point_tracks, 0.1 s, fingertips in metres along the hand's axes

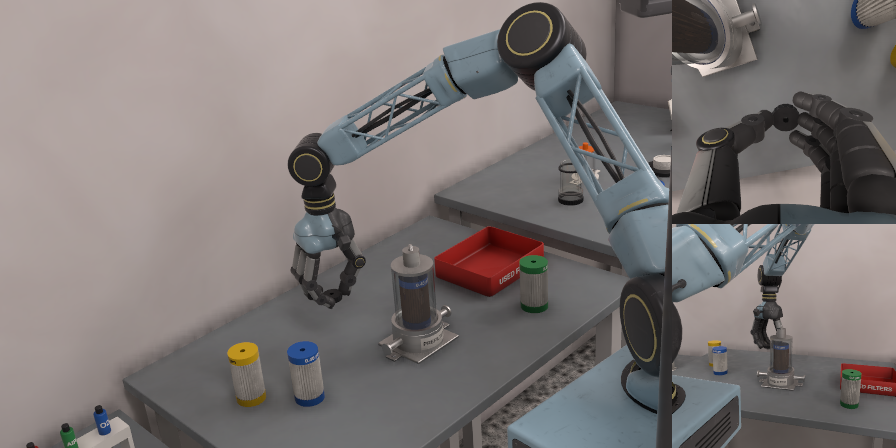R -7 130 1748, 13 90 41, -91 27 -32, 31, tips 0 -26 176, 30 20 177, 0 29 179, -30 20 176. Camera 966, -11 -90 -42
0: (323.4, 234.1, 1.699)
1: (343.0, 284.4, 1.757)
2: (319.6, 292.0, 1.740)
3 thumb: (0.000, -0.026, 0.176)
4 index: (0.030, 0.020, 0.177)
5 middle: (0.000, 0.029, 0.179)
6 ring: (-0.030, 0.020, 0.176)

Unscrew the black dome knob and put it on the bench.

0: (318.1, 248.3, 1.716)
1: (334.9, 299.8, 1.767)
2: (316.9, 303.0, 1.764)
3 thumb: (0.000, -0.018, 0.174)
5 middle: (0.000, 0.017, 0.176)
6 ring: (-0.030, 0.019, 0.176)
